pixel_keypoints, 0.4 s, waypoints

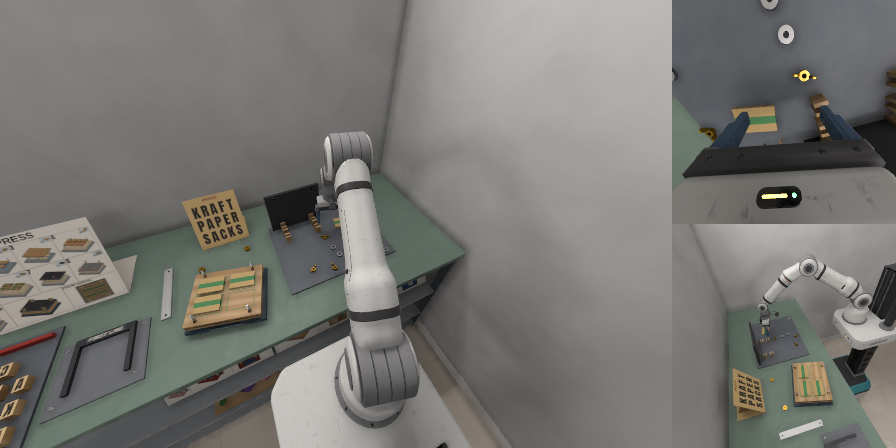R -21 -24 1003, 1 71 71, -98 14 -14, 102. Base. Camera 1644, 0 -70 -71

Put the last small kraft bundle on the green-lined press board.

R506454552518482547493488549 B500500500
